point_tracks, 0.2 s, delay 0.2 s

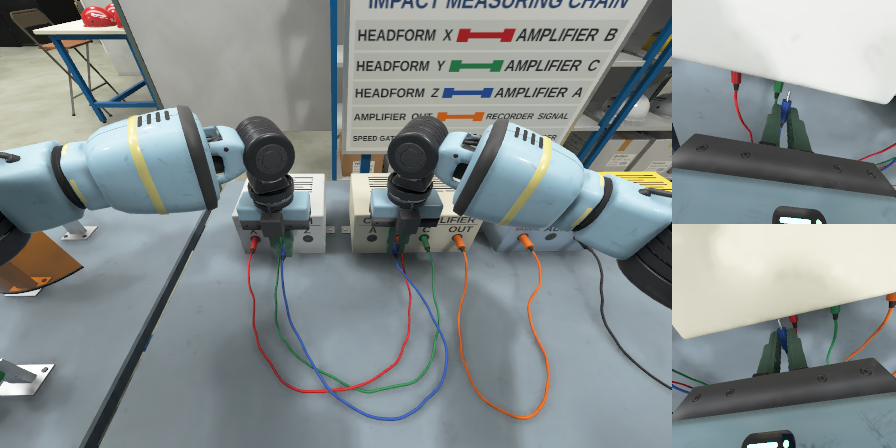R 114 43 527, -1 73 69, 100 0 1, 11. L -99 48 518, 0 73 68, 100 0 0, 11. Base. Head 0 44. Camera 468, 0 -73 -69
0: (405.6, 195.9, 0.445)
1: (386.0, 245.1, 0.527)
2: (401.8, 245.2, 0.528)
10: (272.8, 198.3, 0.437)
11: (290.8, 248.5, 0.518)
12: (274.7, 248.5, 0.518)
base: (0.000, 0.000, 0.000)
head: (0.000, 0.759)

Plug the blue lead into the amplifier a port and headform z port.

0: (393.5, 199.1, 0.452)
1: (378.7, 247.2, 0.534)
2: (388.9, 247.2, 0.535)
10: (285.9, 202.9, 0.442)
11: (299.1, 249.7, 0.527)
12: (288.8, 249.8, 0.527)
